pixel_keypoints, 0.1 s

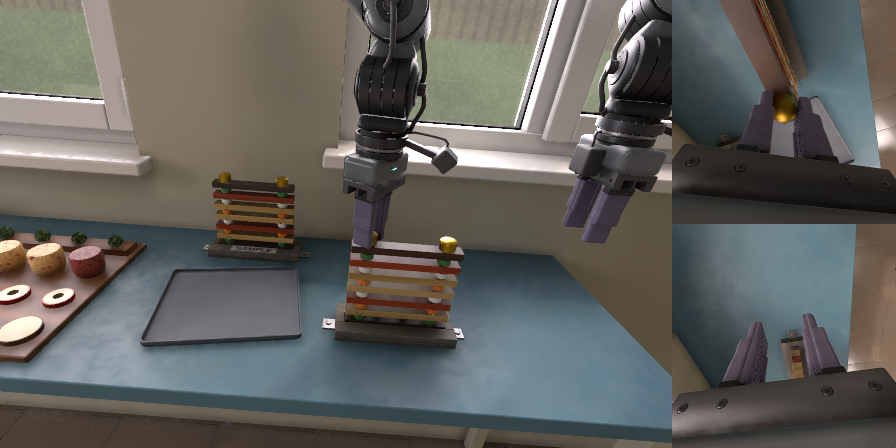R 361 3 505, -7 89 45, -3 45 -89, 38. L 50 15 526, -7 89 45, -59 33 -74, 24. Base. Camera 429, 6 -89 -45

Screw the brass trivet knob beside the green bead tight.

R782380501 L541397500526515524537512478 B500500500
